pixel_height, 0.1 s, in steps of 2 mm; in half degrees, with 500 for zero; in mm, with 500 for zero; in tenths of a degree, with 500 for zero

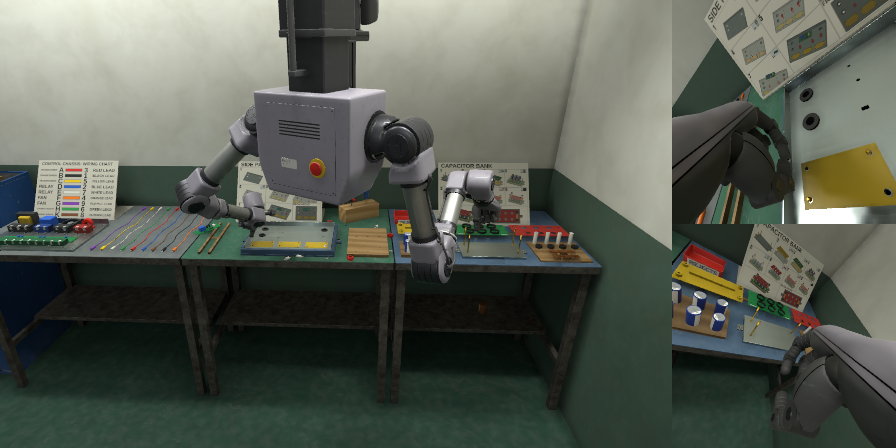R 472 592 1298, 0 100 0, 56 0 83, 11, tips 15 28 108, 22 65 109, 5 43 74, -11 40 66, -27 38 59. L -370 766 1635, -15 99 1, 29 5 -96, 0, tips 16 -39 108, 21 -51 109, 5 -45 63, -12 -43 56, -28 -39 52. Base. Camera 1599, 0 40 92, 100 1 0

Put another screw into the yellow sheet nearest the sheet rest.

R478228503500500500499t500501500i500500500m500501500r500500500l500500500 L252235416500500500501t501497499i500505497m500500500r500500500l500499499
